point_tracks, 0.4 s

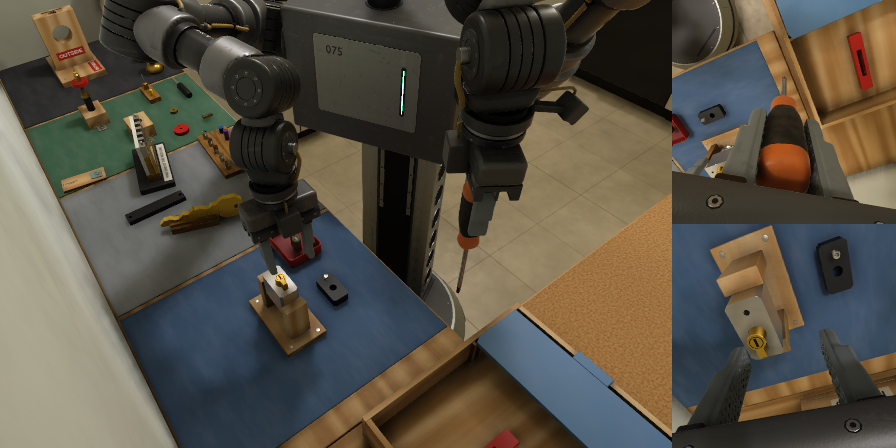R -73 54 825, 11 77 63, 87 -38 32, 56. L 166 -12 610, 5 69 72, 0 72 -70, 29. Base. Camera 1689, -4 -69 -72
0: (275.6, 196.7, 0.750)
1: (267.9, 266.2, 0.813)
2: (310.2, 247.2, 0.837)
10: (491.5, 130.1, 0.524)
11: (477.9, 228.1, 0.593)
12: (470.2, 199.1, 0.627)
base: (0.000, 0.000, 0.000)

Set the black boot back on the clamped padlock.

0: (320.1, 196.4, 0.795)
1: (307.5, 259.2, 0.865)
2: (344.7, 239.8, 0.892)
10: (492.6, 129.7, 0.524)
11: (476.4, 219.0, 0.603)
12: (473.2, 207.0, 0.617)
